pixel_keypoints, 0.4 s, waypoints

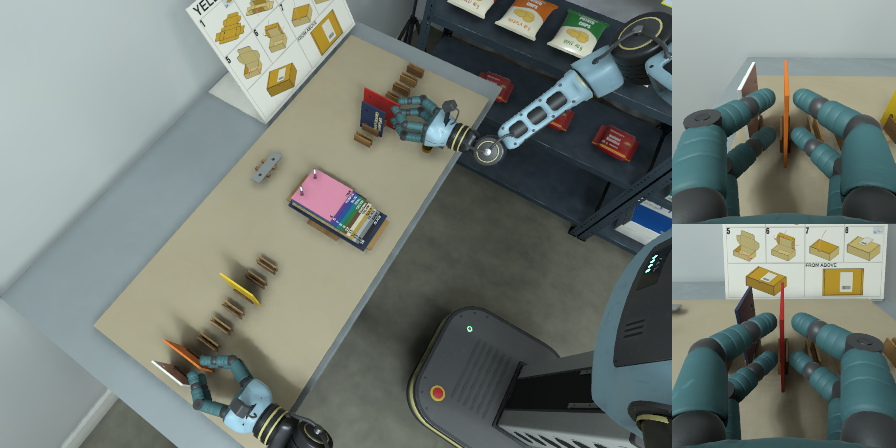R 147 -259 939, -83 -46 31, 55 -76 33, 10, tips 19 -13 131, 19 14 131, -19 12 131, -19 -13 131. L -230 258 711, -83 -46 31, 55 -76 33, 13, tips 19 15 131, 19 -15 131, -19 -15 131, -19 14 131. Base. Camera 1674, -1 -41 -91

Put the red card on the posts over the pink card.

R609361500560335502564327498t500506500i500495500m500492500r500506500 L421780500374707499364728501t500501500i500500500m500500500 B500500500
